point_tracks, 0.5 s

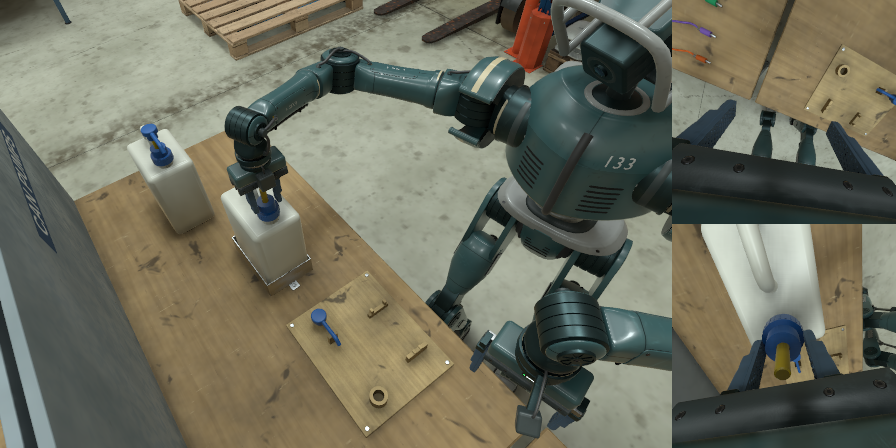R -154 -49 949, 5 62 78, 83 -46 31, 47. L 253 236 612, 5 62 78, -74 -50 44, 110. Base. Camera 1718, -5 -62 -78
0: (254.6, 160.7, 0.855)
1: (251.7, 207.4, 0.939)
2: (278.3, 193.9, 0.960)
10: (541.2, 358.0, 0.517)
11: (473.1, 360.2, 0.640)
12: (558.3, 422.0, 0.583)
base: (0.000, 0.000, 0.000)

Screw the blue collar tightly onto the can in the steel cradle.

0: (254.3, 160.8, 0.856)
1: (267.0, 212.0, 0.929)
2: (263.1, 190.0, 0.970)
10: (541.3, 358.3, 0.517)
11: (473.2, 360.3, 0.640)
12: (558.3, 422.2, 0.583)
